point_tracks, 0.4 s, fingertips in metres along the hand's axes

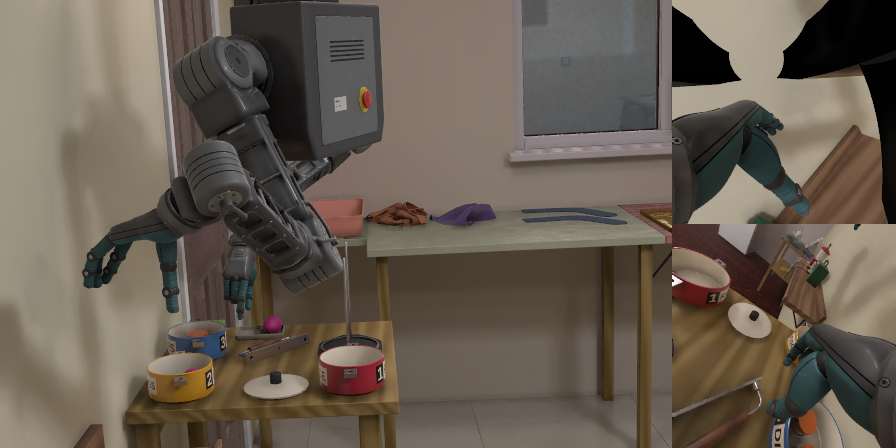R -203 189 2028, 1 99 17, -15 17 -97, 37, tips 15 11 124, 15 83 125, 6 43 74, -10 40 66. L -273 91 1251, -19 93 30, 89 30 -35, 96, tips 15 12 123, 21 -106 124, 4 -106 125, -12 -107 122. Base. Camera 671, -6 -98 -19
0: (242.2, 255.1, 2.007)
1: (246.6, 304.6, 2.056)
2: (240.3, 311.4, 2.000)
3 thumb: (0.015, 0.011, 0.124)
4 index: (0.015, 0.083, 0.125)
5 middle: (0.006, 0.043, 0.074)
6 ring: (-0.010, 0.040, 0.066)
10: (147.2, 207.3, 1.215)
11: (170.9, 303.3, 1.230)
12: (102.4, 276.1, 1.272)
13 thumb: (0.015, 0.012, 0.123)
14 index: (0.021, -0.106, 0.124)
15 middle: (0.004, -0.106, 0.125)
16 ring: (-0.012, -0.107, 0.122)
base: (0.000, 0.000, 0.000)

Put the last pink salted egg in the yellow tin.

0: (261.7, 257.6, 2.109)
1: (262.8, 304.7, 2.157)
2: (255.1, 310.8, 2.103)
5 middle: (0.007, 0.043, 0.074)
6 ring: (-0.010, 0.040, 0.065)
10: (147.1, 207.3, 1.215)
11: (170.7, 303.3, 1.230)
12: (102.2, 276.1, 1.272)
